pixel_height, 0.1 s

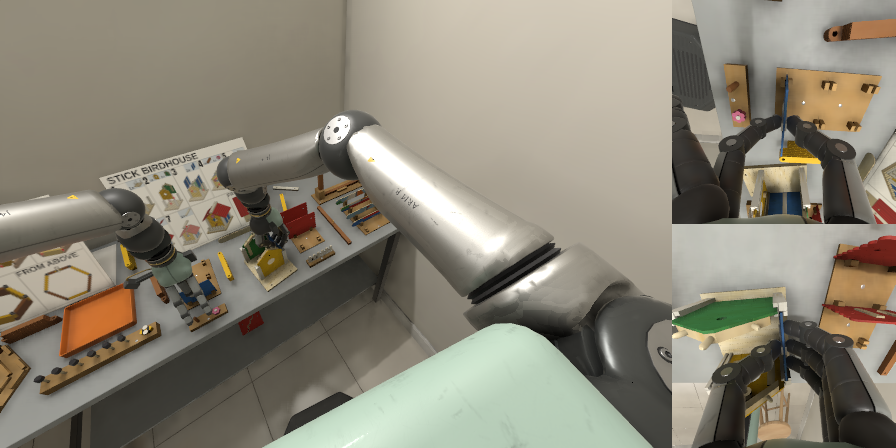R -196 606 473, 5 100 7, 72 -9 69, 1, tips 0 -11 144, 23 7 147, 0 8 146, -23 7 146. L -397 609 314, 1 100 0, -55 0 84, 3, tips 0 11 145, 23 -102 130, 0 -9 146, -23 -102 130. Base. Camera 682, 0 74 67, 100 0 0

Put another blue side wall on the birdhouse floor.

R274241076500500500499t500506497i500497498m500493497r500497499 L191286073500500500497t500493497i500506505m500513494r500506505 B500500500
